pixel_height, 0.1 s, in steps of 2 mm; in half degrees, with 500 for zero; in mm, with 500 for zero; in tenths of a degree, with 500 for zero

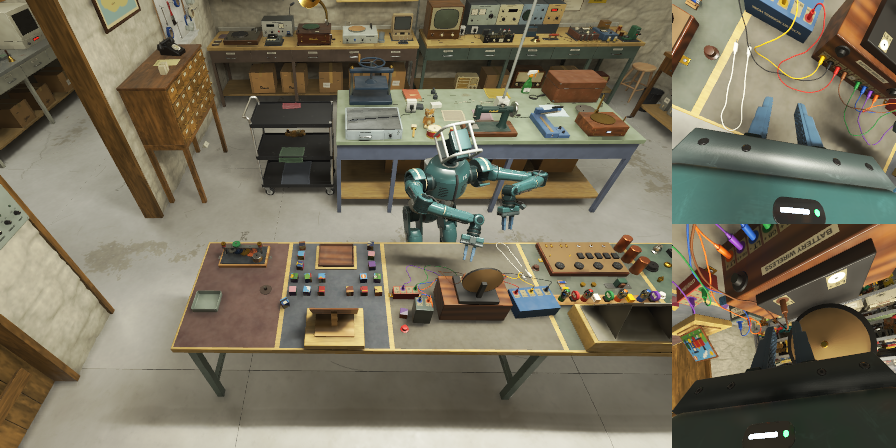R 664 1445 1182, -25 64 -72, 94 -1 -34, 22. L 929 1425 1385, 3 86 -50, -96 -11 -25, 31. Base. Camera 2500, -1 71 71, 100 2 0

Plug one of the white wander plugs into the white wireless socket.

R468251536500512485509 L510233518496499496500
